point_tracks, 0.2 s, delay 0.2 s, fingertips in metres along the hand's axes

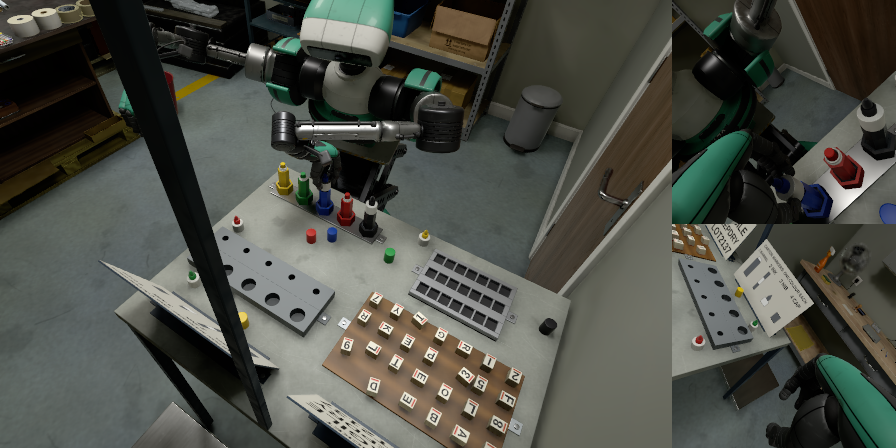R -427 -212 944, -3 67 74, 0 74 -67, 17, tips 15 24 124, 15 69 125, 6 43 74, -10 40 66, -22 39 60. L -26 -108 994, 0 67 74, -68 55 -49, 23, tips 15 -25 124, 24 -63 125, 6 -64 125, -10 -43 56, -22 -41 51. Base. Camera 1639, 3 -67 -75
0: (140.4, 88.9, 0.855)
1: (159.6, 130.4, 0.956)
2: (154.9, 139.5, 0.932)
3 thumb: (0.015, 0.024, 0.124)
4 index: (0.015, 0.069, 0.125)
5 middle: (0.006, 0.043, 0.074)
6 ring: (-0.010, 0.040, 0.066)
7 little: (-0.022, 0.039, 0.060)
10: (323.7, 141.2, 0.905)
11: (318.8, 184.5, 0.984)
12: (330.6, 176.2, 1.005)
13 thumb: (0.015, -0.025, 0.124)
14 index: (0.024, -0.063, 0.125)
15 middle: (0.006, -0.064, 0.125)
16 ring: (-0.010, -0.043, 0.056)
17 little: (-0.022, -0.041, 0.051)
base: (0.000, 0.000, 0.000)

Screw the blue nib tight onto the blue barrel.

0: (140.4, 89.0, 0.855)
1: (159.6, 130.5, 0.956)
2: (154.9, 139.6, 0.932)
5 middle: (0.006, 0.044, 0.075)
6 ring: (-0.010, 0.040, 0.065)
7 little: (-0.021, 0.039, 0.060)
10: (324.2, 141.8, 0.905)
11: (322.1, 187.8, 0.977)
12: (327.4, 173.7, 1.012)
13 thumb: (0.015, -0.020, 0.124)
14 index: (0.024, -0.071, 0.125)
15 middle: (0.006, -0.072, 0.125)
16 ring: (-0.010, -0.042, 0.058)
17 little: (-0.022, -0.040, 0.053)
